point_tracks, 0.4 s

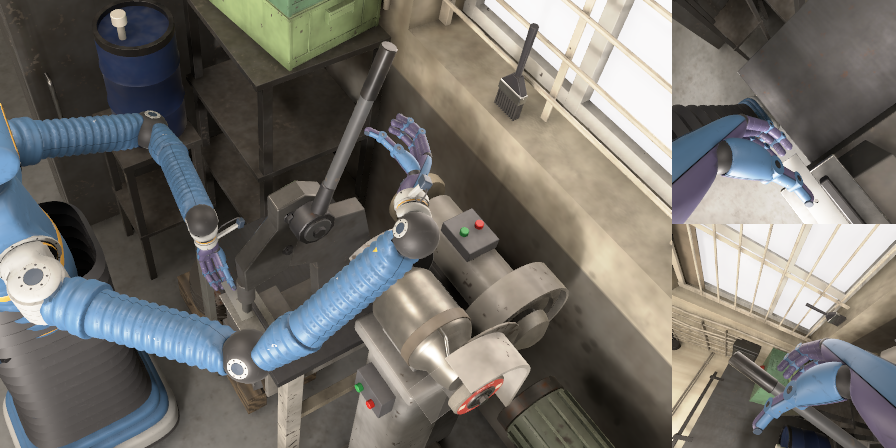R 96 -187 1492, -59 -78 20, 69 -35 64, 70, tips 15 0 143, 23 86 142, 6 83 142, -10 84 137. L -307 172 2180, 40 90 20, 45 0 -89, 62, tips 15 -3 143, 23 -80 142, 6 -80 142, -10 -80 137. Camera 2801, 6 -60 -80
0: (421.6, 174.6, 1.468)
1: (368.9, 133.5, 1.463)
2: (398.6, 121.1, 1.521)
3: (0.015, 0.000, 0.143)
4: (0.023, 0.086, 0.142)
5: (0.006, 0.083, 0.142)
6: (-0.010, 0.084, 0.137)
10: (209.1, 246.0, 2.156)
11: (231.9, 284.6, 2.143)
12: (222.7, 282.4, 2.216)
13: (0.015, -0.003, 0.143)
14: (0.023, -0.080, 0.142)
15: (0.006, -0.080, 0.142)
16: (-0.010, -0.080, 0.137)

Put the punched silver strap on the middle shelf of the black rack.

0: (421.7, 174.8, 1.468)
1: (369.1, 133.6, 1.464)
2: (398.5, 121.4, 1.521)
3: (0.015, -0.001, 0.142)
4: (0.023, 0.083, 0.142)
6: (-0.010, 0.083, 0.137)
10: (208.8, 245.0, 2.164)
11: (230.6, 283.1, 2.148)
12: (223.7, 282.5, 2.212)
13: (0.015, -0.009, 0.144)
14: (0.023, -0.072, 0.142)
15: (0.006, -0.073, 0.142)
16: (-0.010, -0.074, 0.137)
